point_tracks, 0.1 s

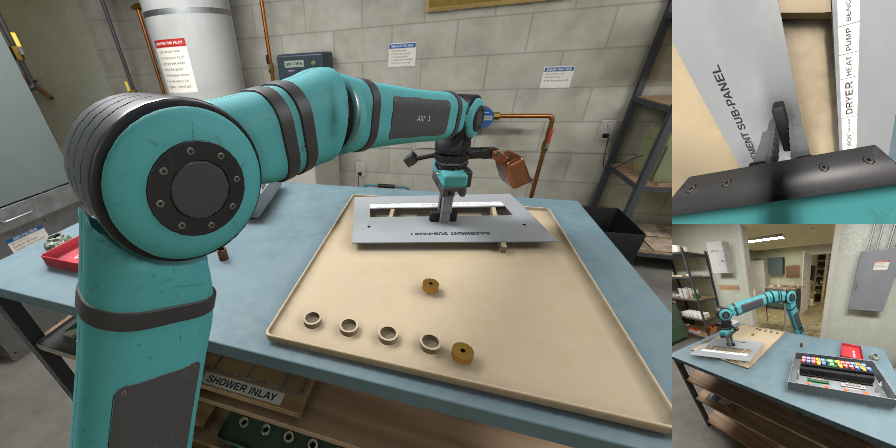R 253 -20 719, 5 87 49, 8 -49 87, 14. Base. Camera 1268, -6 -87 -49
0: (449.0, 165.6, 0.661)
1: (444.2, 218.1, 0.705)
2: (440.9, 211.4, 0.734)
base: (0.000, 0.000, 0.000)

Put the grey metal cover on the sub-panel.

0: (449.9, 156.0, 0.651)
1: (444.6, 208.6, 0.701)
2: (442.6, 204.7, 0.718)
